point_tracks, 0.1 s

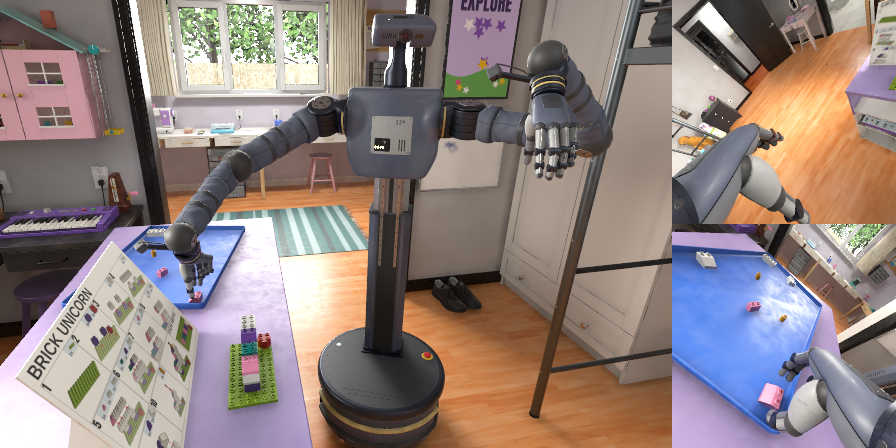R -397 178 1103, 0 93 36, -11 -36 93, 51, tips 15 14 125, 23 80 126, 7 80 125, -10 40 66, -21 39 60. L 392 -116 777, 0 93 36, 20 -36 91, 96, tips 15 12 123, 21 -106 124, 4 -106 125, -13 -107 122, -28 -104 102. Base. Camera 614, 0 -93 -36
0: (187.8, 247.4, 1.060)
1: (190.6, 293.0, 1.070)
2: (196.1, 280.2, 1.136)
3: (0.015, 0.014, 0.125)
4: (0.023, 0.080, 0.126)
5: (0.007, 0.080, 0.125)
6: (-0.010, 0.040, 0.066)
7: (-0.021, 0.039, 0.060)
10: (546.0, 100.6, 0.733)
11: (526.6, 158.1, 0.830)
12: (542.2, 171.1, 0.724)
13: (0.015, 0.012, 0.123)
14: (0.021, -0.106, 0.124)
15: (0.004, -0.106, 0.125)
16: (-0.013, -0.107, 0.122)
17: (-0.028, -0.104, 0.102)
base: (0.000, 0.000, 0.000)

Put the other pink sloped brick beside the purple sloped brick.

0: (187.8, 247.3, 1.060)
1: (190.5, 293.0, 1.070)
2: (196.3, 280.1, 1.136)
10: (546.1, 100.6, 0.733)
11: (526.6, 158.2, 0.829)
12: (542.2, 171.1, 0.723)
